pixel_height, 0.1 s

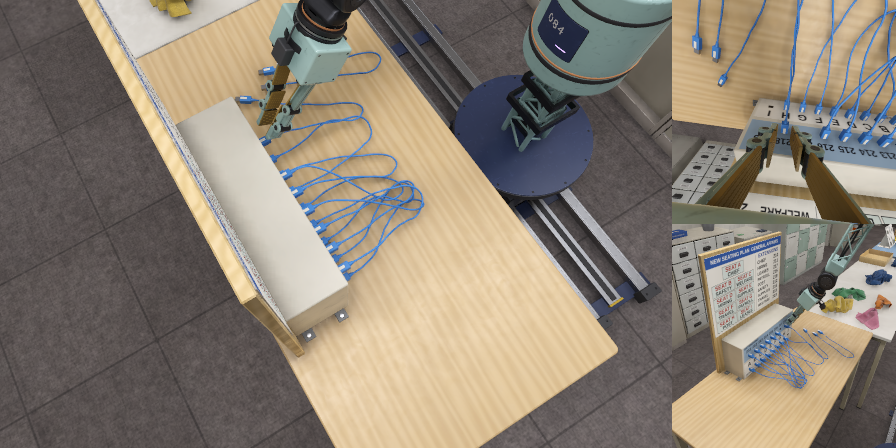R -151 907 541, -44 86 -25, 51 0 -86, 26. Camera 1093, -2 94 33, 100 2 0

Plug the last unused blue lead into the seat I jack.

R276107203500504499500
